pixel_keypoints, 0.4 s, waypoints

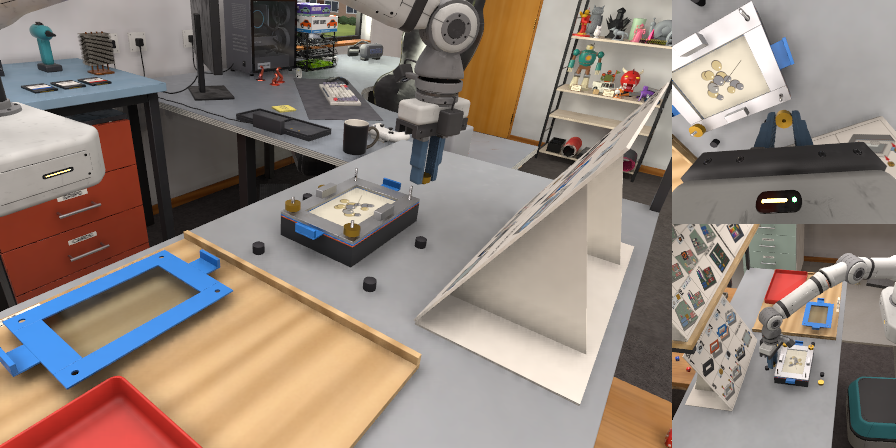R 144 -82 744, -6 88 47, 82 -23 53, 22. Base. Camera 369, 6 -88 -47

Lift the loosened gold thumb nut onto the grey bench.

R617336476593445498614449458 B500500500
